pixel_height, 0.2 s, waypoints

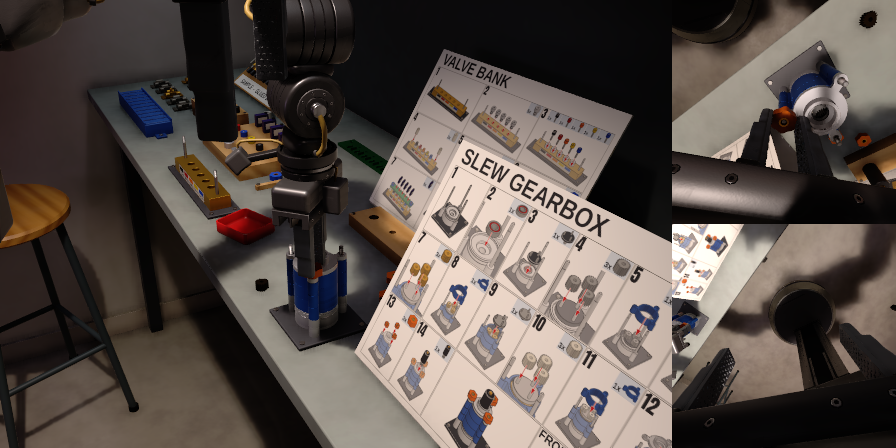R -56 123 424, 0 100 0, -16 0 -99, 110. L -37 448 772, 1 100 0, 36 0 93, 24. Camera 567, -1 46 89, 100 1 0

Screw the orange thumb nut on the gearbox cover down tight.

R246086444 L311259120500547500476
